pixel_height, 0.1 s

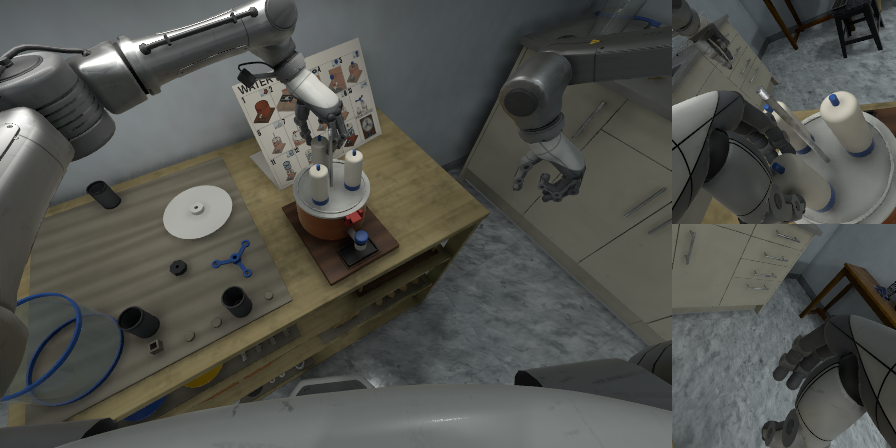R 418 464 405, 0 100 -1, 91 0 -42, 42, tips 14 22 134, 26 79 135, 7 80 135, -11 44 71. L -36 435 513, -1 100 -1, -92 0 39, 36, tips 14 -24 134, 26 -76 135, 7 -76 135, -11 -44 65. Base. Head -6 55. Camera 668, 0 83 56, 100 0 0

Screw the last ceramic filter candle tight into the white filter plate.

R533188205500500500501t500500500m500500500r500500500 L319143233500459501502t500501500i500497500m500497500r500500500 B500500500 E500500
